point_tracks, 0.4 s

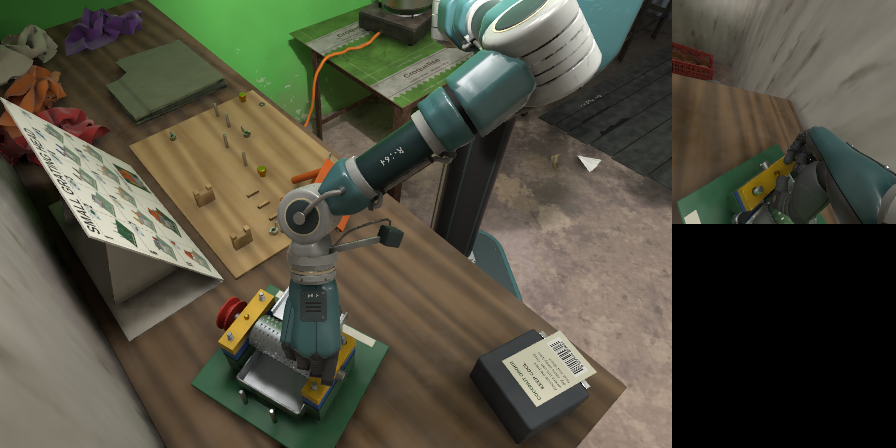R -11 193 672, 4 67 74, -2 74 -67, 8, tips 17 31 107, 18 64 108, 6 44 74, -10 41 65, -22 39 58. Base. Camera 1556, -2 -64 -77
0: (322.3, 313.6, 0.583)
1: (327.4, 348.5, 0.681)
2: (326.7, 366.8, 0.663)
3: (0.017, 0.031, 0.107)
4: (0.018, 0.064, 0.108)
5: (0.006, 0.044, 0.074)
6: (-0.010, 0.041, 0.065)
7: (-0.022, 0.039, 0.058)
base: (0.000, 0.000, 0.000)

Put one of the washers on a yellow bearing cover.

0: (322.5, 305.1, 0.577)
1: (327.1, 341.0, 0.676)
2: (326.8, 359.8, 0.657)
3: (0.017, 0.029, 0.107)
4: (0.017, 0.065, 0.108)
6: (-0.010, 0.040, 0.066)
7: (-0.021, 0.039, 0.059)
